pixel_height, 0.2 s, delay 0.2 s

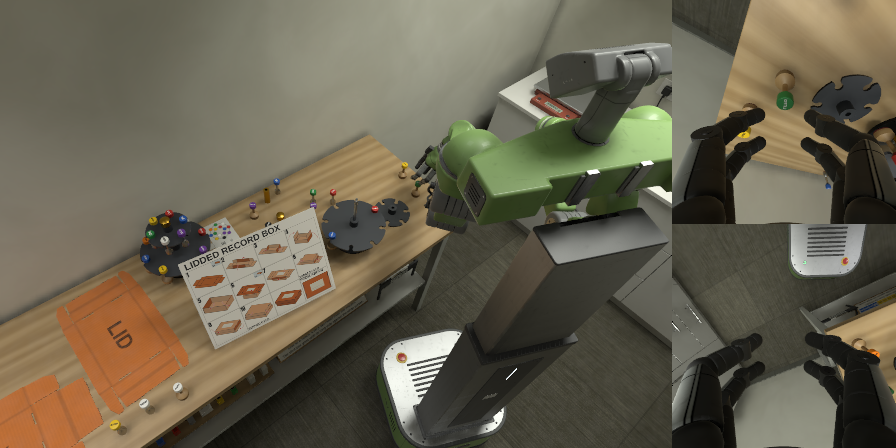R 681 1134 1060, 0 100 0, -97 0 -24, 46, tips 18 -31 146, 18 31 147, -18 31 147, -18 -31 147. L 359 1212 1186, -38 92 15, -37 -1 -93, 42, tips 18 29 146, 18 -29 147, -18 -29 147, -18 28 147. Base. Camera 1324, 3 79 61, 100 -4 0

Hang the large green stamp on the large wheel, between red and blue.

R521187190500500500501t500500500i500500500m500500500r500500500 L416177092500500501485t500492498i500512497m500512497r500488497 B500500500
